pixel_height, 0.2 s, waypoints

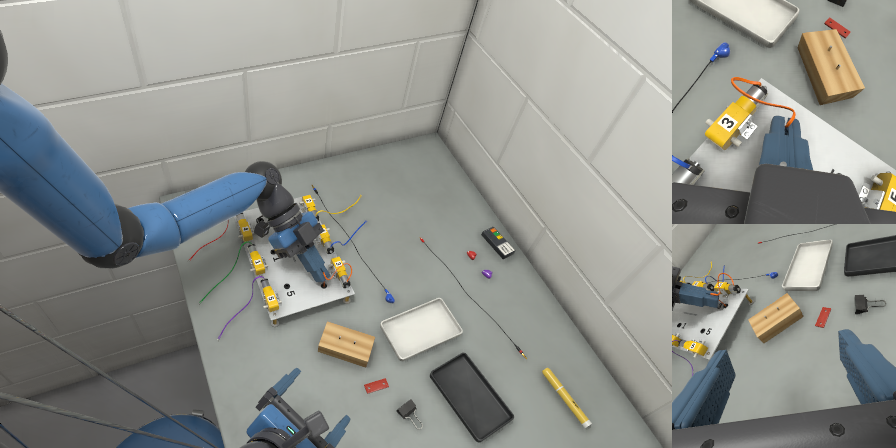R 33 821 283, 44 55 71, 76 20 -62, 94. L 41 917 575, 55 65 -52, -66 -3 -75, 1. Base. Camera 983, 6 79 61, 100 -8 0

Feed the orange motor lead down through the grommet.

L320275061502500503512 B500500500
